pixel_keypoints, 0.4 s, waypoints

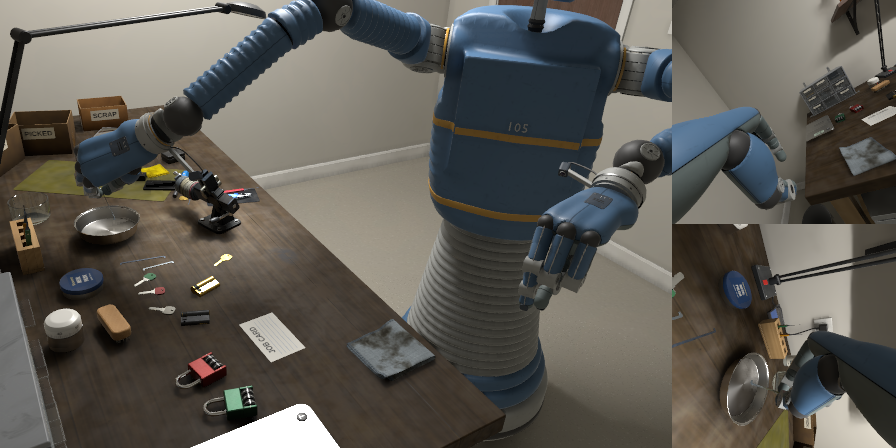R -552 -82 1399, -45 31 84, -82 24 -52, 0, tips 27 64 198, 30 88 200, 11 71 110, -18 66 98. L 340 122 1003, -35 92 15, 59 10 80, 25, tips 27 -39 198, 27 -111 200, 11 -70 120, -18 -65 107. Camera 763, 6 -87 -49

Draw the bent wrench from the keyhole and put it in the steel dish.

R277451523276475523264479520t500503500i500498499m500500500r500500500 L727509500702606502693606498t500500500i500500500m500500500r500500500
